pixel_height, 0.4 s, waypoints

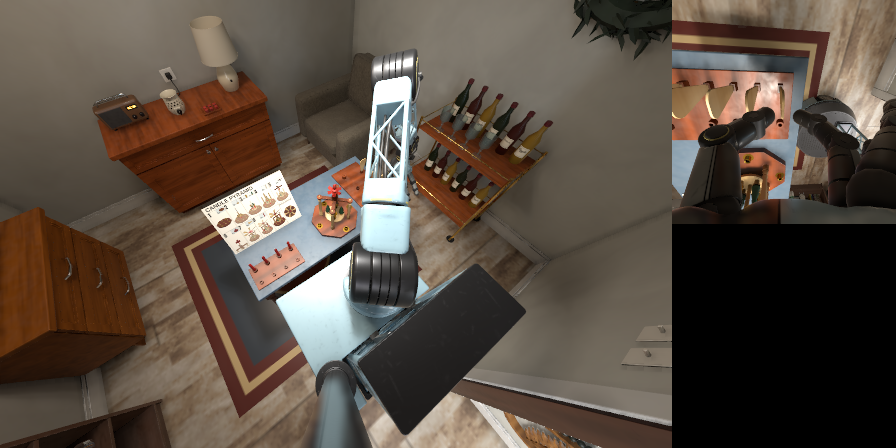R 332 984 808, 4 100 -6, 59 -7 -81, 24, tips 0 -25 175, 30 124 157, 0 23 178, -30 125 157. Camera 1150, 0 87 49, 100 0 0

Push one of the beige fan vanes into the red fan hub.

R393187132500499500491t500504500i500500500m500495500r500500500
